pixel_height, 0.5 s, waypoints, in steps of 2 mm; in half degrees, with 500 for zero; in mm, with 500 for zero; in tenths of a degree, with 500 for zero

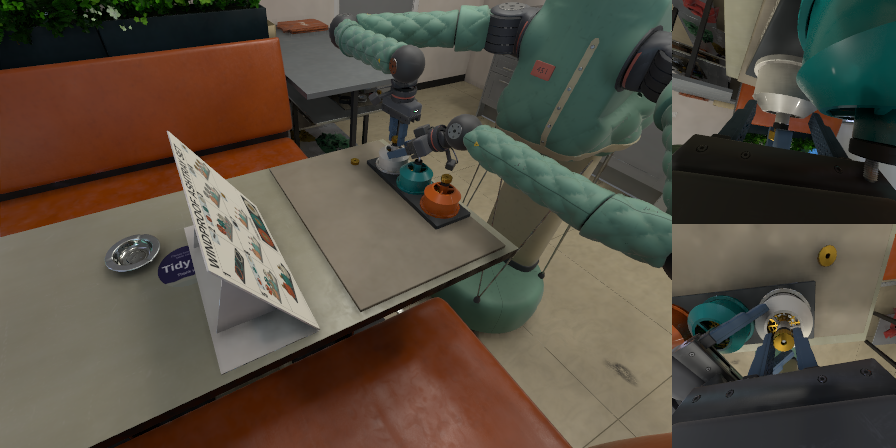R 183 485 899, 0 100 1, -56 0 83, 26. L 195 512 886, -61 56 56, -68 0 -73, 74. Base. Camera 1351, 1 68 74, 100 -1 0

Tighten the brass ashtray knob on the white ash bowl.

R396138432500537500491 L398151415499500498499 B500500500
